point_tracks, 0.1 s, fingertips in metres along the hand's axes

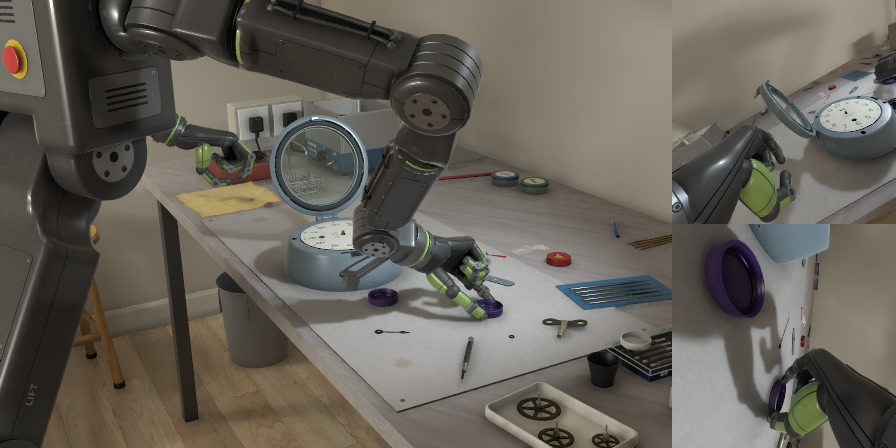R 223 120 1271, 71 70 -3, 36 -32 88, 26, tips 15 17 124, 15 74 125, 6 44 66, -9 40 59, -21 40 53. L -182 -73 1537, 40 89 23, -86 45 -24, 3, tips 17 -34 107, 18 -60 107, 6 -43 74, -10 -40 66, -21 -39 59. Base. Camera 554, -4 -94 -33
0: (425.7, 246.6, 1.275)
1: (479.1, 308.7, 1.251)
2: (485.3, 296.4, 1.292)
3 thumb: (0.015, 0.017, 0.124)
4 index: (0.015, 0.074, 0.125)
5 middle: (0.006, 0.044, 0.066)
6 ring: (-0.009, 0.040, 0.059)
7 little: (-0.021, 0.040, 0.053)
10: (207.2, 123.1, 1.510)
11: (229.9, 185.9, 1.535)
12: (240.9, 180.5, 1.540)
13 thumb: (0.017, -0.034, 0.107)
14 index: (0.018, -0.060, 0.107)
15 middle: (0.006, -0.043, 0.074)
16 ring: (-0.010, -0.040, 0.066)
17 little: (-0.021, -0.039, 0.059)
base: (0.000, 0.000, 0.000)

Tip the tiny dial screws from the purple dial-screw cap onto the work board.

0: (425.7, 246.1, 1.275)
1: (480.2, 306.2, 1.257)
2: (484.4, 297.8, 1.285)
3 thumb: (0.016, 0.028, 0.123)
4 index: (0.016, 0.063, 0.124)
5 middle: (0.006, 0.044, 0.064)
6 ring: (-0.010, 0.041, 0.057)
7 little: (-0.021, 0.041, 0.052)
10: (207.1, 123.1, 1.510)
11: (229.8, 185.9, 1.535)
12: (240.9, 180.5, 1.540)
15 middle: (0.006, -0.043, 0.073)
